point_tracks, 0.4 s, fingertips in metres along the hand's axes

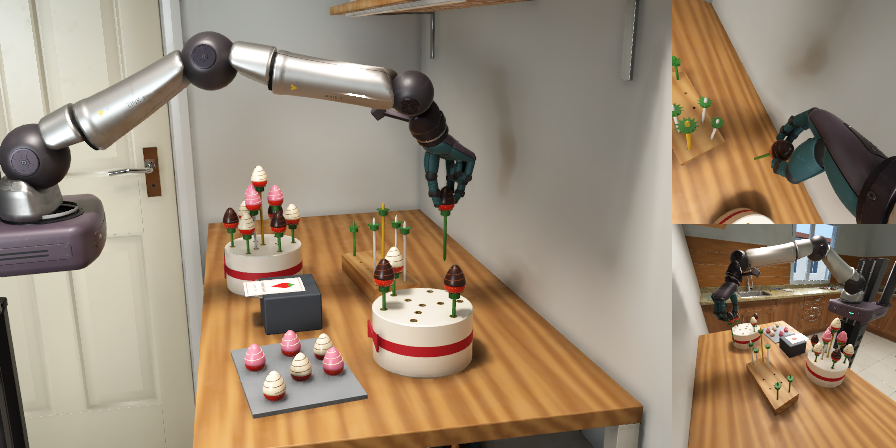R 207 -50 1331, 3 96 27, 72 -21 66, 27, tips 15 26 124, 24 67 125, 6 68 125, -10 43 56, -22 42 51. Base. Camera 550, -3 -96 -26
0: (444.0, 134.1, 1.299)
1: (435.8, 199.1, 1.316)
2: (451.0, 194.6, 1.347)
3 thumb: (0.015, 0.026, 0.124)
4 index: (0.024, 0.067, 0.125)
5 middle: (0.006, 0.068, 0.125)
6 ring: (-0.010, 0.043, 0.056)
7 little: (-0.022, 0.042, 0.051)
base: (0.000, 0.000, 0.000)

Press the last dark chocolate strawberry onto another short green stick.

0: (432.4, 146.4, 1.203)
1: (426.4, 215.6, 1.224)
2: (437.7, 212.0, 1.246)
3 thumb: (0.017, 0.043, 0.120)
4 index: (0.023, 0.061, 0.123)
5 middle: (0.006, 0.061, 0.123)
7 little: (-0.022, 0.042, 0.050)
